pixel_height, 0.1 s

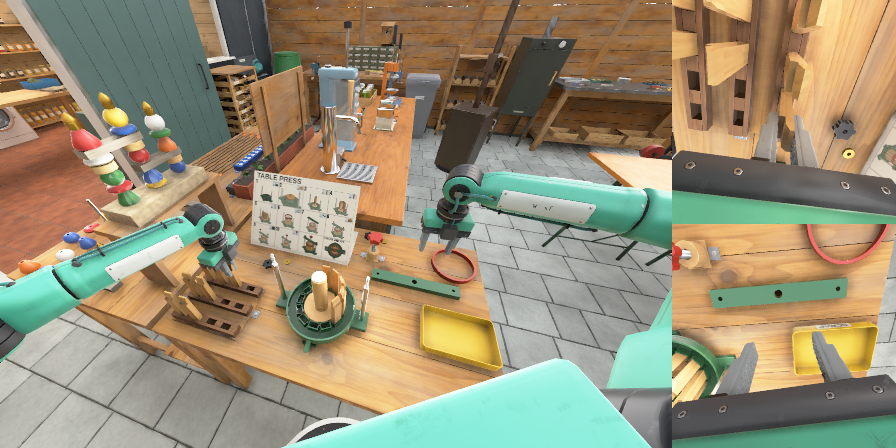R 278 473 422, 0 100 0, 98 0 -18, 60. L -333 582 427, 1 100 0, 28 0 96, 13. Base. Camera 694, 0 67 74, 100 0 0

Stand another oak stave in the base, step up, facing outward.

R434247222 L227264137501502500493 B500500500
